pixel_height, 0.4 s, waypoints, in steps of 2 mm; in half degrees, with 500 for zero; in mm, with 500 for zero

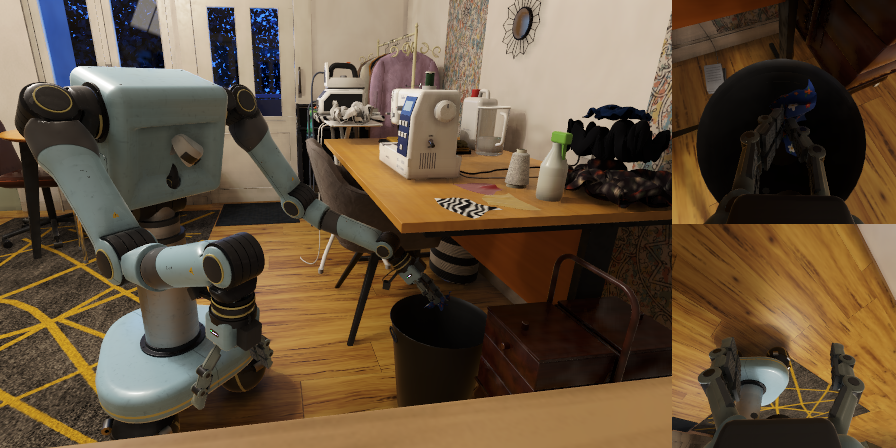R -169 461 531, -11 99 8, -60 0 -80, 104. L 313 627 1086, 68 71 -19, -28 1 -96, 2. Camera 1032, 0 33 94, 100 0 0

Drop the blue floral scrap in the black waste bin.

R231381286 L436298203500499500551
